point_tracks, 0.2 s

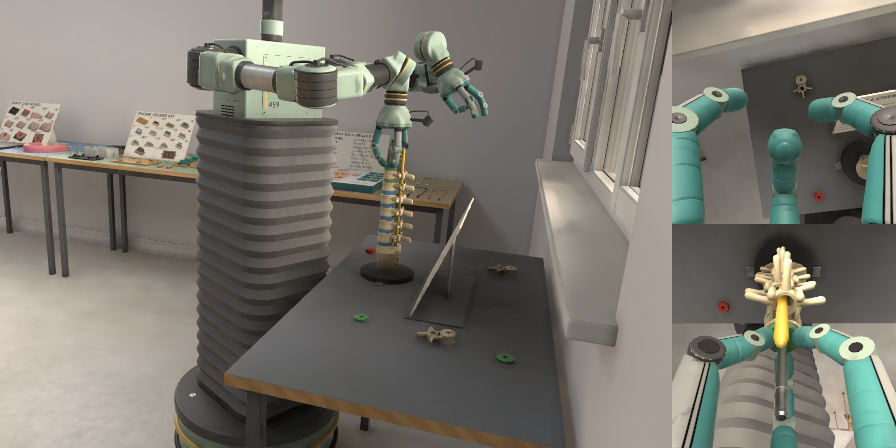R 145 -165 1491, -5 97 25, -74 13 -66, 18, tips 0 -17 146, 15 8 146, -15 9 147. L 391 -304 1600, 52 85 2, -5 5 -100, 48, tips 0 32 139, 38 -22 147, 18 11 95. Base. Camera 523, 5 -97 -25
0: (393.3, 115.2, 1.461)
1: (394.4, 160.6, 1.504)
2: (384.7, 161.4, 1.479)
3: (0.000, -0.017, 0.146)
4: (0.015, 0.008, 0.146)
5: (-0.015, 0.009, 0.147)
10: (450.1, 80.5, 1.597)
11: (474.3, 114.8, 1.566)
12: (469.7, 118.1, 1.633)
13: (0.000, 0.032, 0.139)
14: (0.038, -0.022, 0.147)
15: (0.018, 0.011, 0.095)
base: (0.000, 0.000, 0.000)

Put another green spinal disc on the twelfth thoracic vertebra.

0: (393.3, 115.1, 1.461)
1: (395.0, 160.5, 1.505)
2: (384.1, 161.4, 1.477)
3: (0.000, -0.024, 0.146)
4: (0.020, 0.011, 0.146)
5: (-0.020, 0.011, 0.146)
10: (450.1, 80.5, 1.597)
11: (474.3, 114.9, 1.566)
12: (469.7, 118.2, 1.633)
14: (0.038, -0.021, 0.147)
15: (0.017, 0.011, 0.095)
